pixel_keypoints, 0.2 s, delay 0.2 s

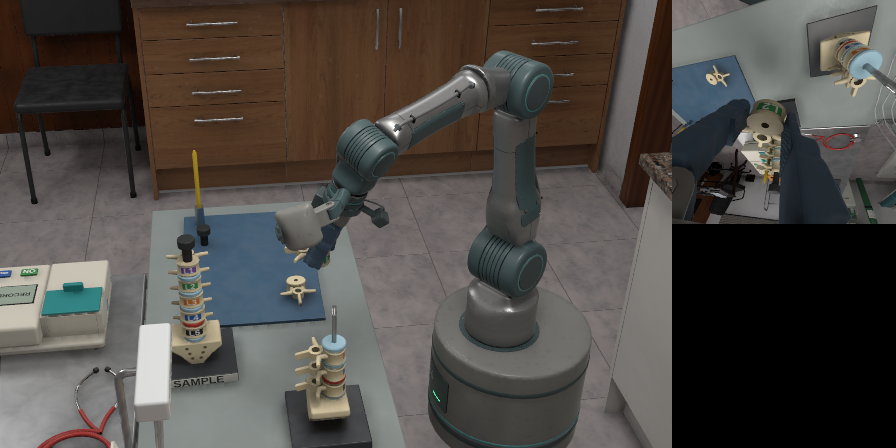R -37 61 1632, -35 72 60, -34 50 -80, 43. Base. Camera 2044, 0 -85 -53

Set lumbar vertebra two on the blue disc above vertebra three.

R516480449490552443489578445 B500500500
